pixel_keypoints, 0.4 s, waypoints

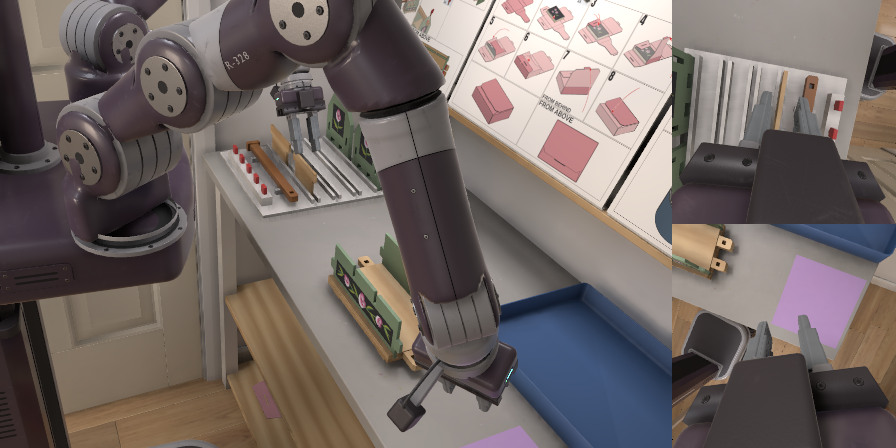R 153 187 755, 22 53 82, 82 35 -45, 34. L -62 -165 1415, 15 98 8, -91 17 -39, 29. Base. Camera 734, 7 -84 -53

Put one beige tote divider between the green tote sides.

R625684500611727500653759500 L460306508459391508480387508 B500500500
